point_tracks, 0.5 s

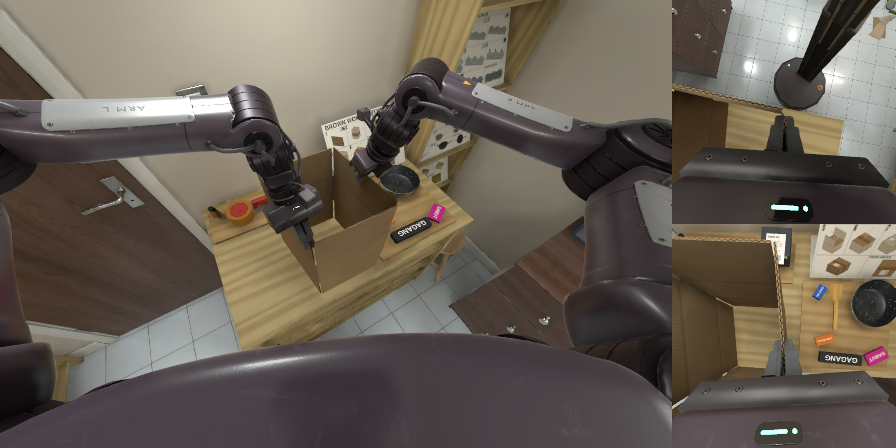R 71 -132 624, -22 27 94, 80 -49 34, 3. L -63 43 512, 25 79 56, -81 49 -33, 3. Base. Head -6 56. Camera 1627, 0 -55 -83
0: (377.8, 150.7, 0.511)
1: (357.2, 177.2, 0.620)
2: (363.5, 173.7, 0.627)
10: (288.1, 196.9, 0.444)
11: (303.0, 244.4, 0.508)
12: (311.5, 239.2, 0.515)
base: (0.000, 0.000, 0.000)
head: (-0.103, 0.977)

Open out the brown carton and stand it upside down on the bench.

0: (378.3, 150.8, 0.511)
1: (358.0, 177.0, 0.620)
2: (363.6, 173.9, 0.626)
10: (288.7, 197.0, 0.443)
11: (304.0, 244.1, 0.507)
12: (311.5, 239.5, 0.514)
base: (0.025, 0.027, -0.104)
head: (-0.105, 0.977)
